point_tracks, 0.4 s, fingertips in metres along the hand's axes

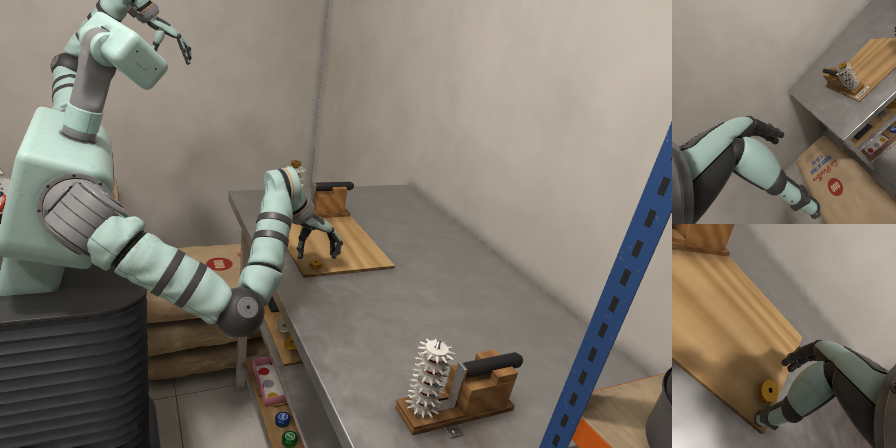R -46 69 1182, -11 90 42, 94 -5 34, 67, tips 13 1 105, 17 81 105, 4 81 105. L -470 -464 1421, -12 90 43, -92 7 -39, 81, tips 13 10 103, 18 -89 104, 3 -89 105. Base. Camera 619, 11 -90 -43
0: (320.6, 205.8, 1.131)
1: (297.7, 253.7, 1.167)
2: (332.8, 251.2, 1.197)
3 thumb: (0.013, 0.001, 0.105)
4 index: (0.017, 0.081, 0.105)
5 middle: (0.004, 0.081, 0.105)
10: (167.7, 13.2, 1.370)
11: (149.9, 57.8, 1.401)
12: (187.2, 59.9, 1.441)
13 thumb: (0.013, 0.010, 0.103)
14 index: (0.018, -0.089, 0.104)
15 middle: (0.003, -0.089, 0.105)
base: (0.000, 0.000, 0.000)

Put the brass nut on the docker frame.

0: (320.5, 208.9, 1.132)
1: (303.0, 256.2, 1.173)
2: (327.7, 254.5, 1.194)
3 thumb: (0.013, 0.013, 0.105)
4 index: (0.017, 0.067, 0.105)
5 middle: (0.004, 0.065, 0.105)
